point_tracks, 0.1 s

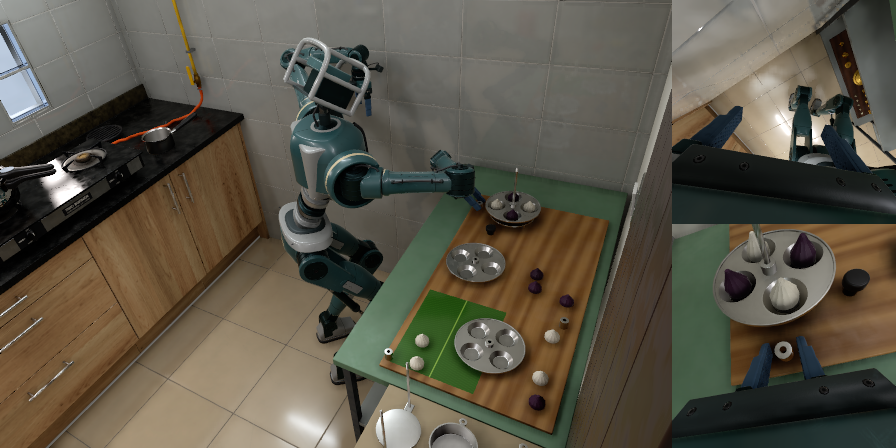R 512 -73 1806, 68 72 10, -52 58 -63, 35. L 110 -463 2001, 12 78 61, 27 57 -78, 110. Base. Camera 1143, -12 -78 -61
0: (456.2, 178.0, 1.794)
1: (481.0, 198.4, 1.823)
2: (475.7, 206.9, 1.789)
10: (360.0, 76.8, 1.927)
11: (368.1, 112.4, 1.950)
12: (357.7, 99.7, 2.051)
base: (0.000, 0.000, 0.000)

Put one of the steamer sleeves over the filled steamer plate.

0: (456.2, 178.0, 1.794)
1: (480.8, 198.7, 1.822)
2: (475.9, 206.5, 1.790)
